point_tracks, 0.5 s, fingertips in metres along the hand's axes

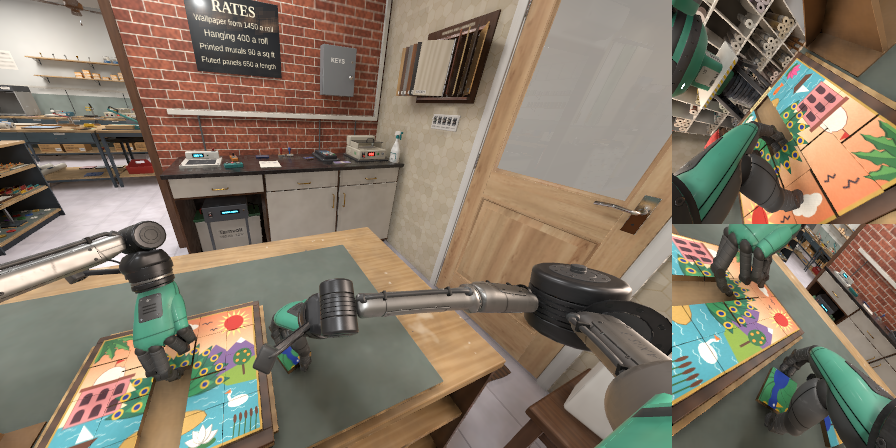R -89 254 453, -4 89 46, -70 -36 62, 64, tips 15 7 124, 24 87 125, 7 87 125, -10 40 66, -21 39 60. L -304 239 428, 5 77 64, -33 -59 73, 67, tips 15 -6 124, 24 -88 125, 6 -88 125, -10 -40 66, -21 -39 59. Base. Camera 468, 5 -88 -47
0: (287.7, 306.4, 0.397)
1: (303.8, 364.5, 0.426)
2: (279.7, 334.8, 0.479)
3 thumb: (0.015, 0.007, 0.124)
4 index: (0.024, 0.087, 0.125)
5 middle: (0.007, 0.087, 0.125)
6 ring: (-0.010, 0.040, 0.066)
7 little: (-0.021, 0.039, 0.060)
10: (136.9, 316.7, 0.351)
11: (179.7, 326.9, 0.460)
12: (171.1, 372.5, 0.396)
13 thumb: (0.015, -0.006, 0.124)
14 index: (0.024, -0.088, 0.125)
15 middle: (0.006, -0.088, 0.125)
16 ring: (-0.010, -0.040, 0.066)
17 little: (-0.021, -0.039, 0.059)
base: (0.000, 0.000, 0.000)

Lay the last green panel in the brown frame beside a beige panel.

0: (286.8, 303.3, 0.395)
1: (298.8, 356.7, 0.433)
2: (282.5, 336.8, 0.468)
3 thumb: (0.015, 0.020, 0.124)
4 index: (0.023, 0.078, 0.125)
5 middle: (0.007, 0.079, 0.124)
6 ring: (-0.010, 0.040, 0.063)
7 little: (-0.020, 0.039, 0.057)
10: (121.4, 317.4, 0.322)
11: (165.2, 329.4, 0.428)
12: (162.0, 374.5, 0.371)
14 index: (0.023, -0.082, 0.126)
15 middle: (0.006, -0.087, 0.125)
